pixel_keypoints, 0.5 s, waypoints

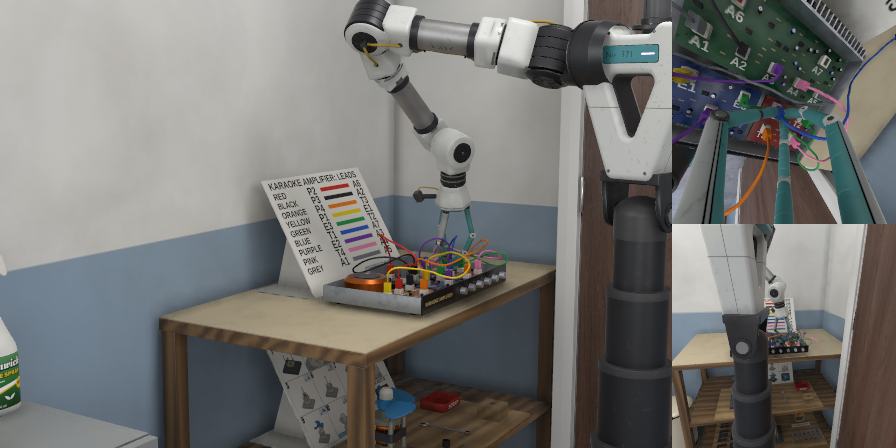R 281 88 2407, 4 90 43, 57 -37 73, 3, tips 0 -16 198, 5 2 200, -2 2 200. Base. Camera 1345, 0 -99 -15

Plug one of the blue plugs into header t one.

R615491501610562498617553503t500514495i477487488m522487489 B500500500
